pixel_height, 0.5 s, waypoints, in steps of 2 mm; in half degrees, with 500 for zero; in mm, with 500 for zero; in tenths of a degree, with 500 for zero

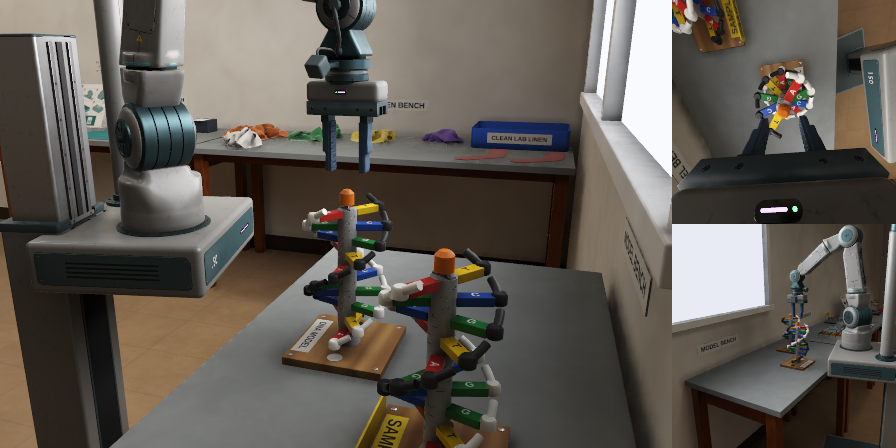R 16 165 894, 1 100 0, -92 1 39, 43. Base. Camera 1253, 0 28 96, 100 1 0

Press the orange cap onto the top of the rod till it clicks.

R346133566500500500500 B500500500
